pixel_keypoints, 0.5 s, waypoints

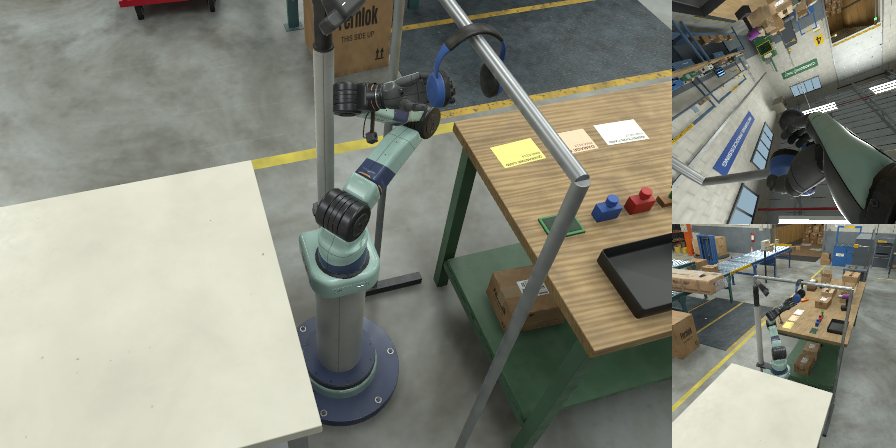R 223 -270 1328, 45 29 -84, 87 -35 35, 59, tips 15 10 124, 21 84 125, 4 84 125, -13 85 122, -28 86 109. Camera 2244, 0 -64 -77

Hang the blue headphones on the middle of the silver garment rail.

R564347552576366556606351557t500500500i500500500m500500500r500500500l500500500
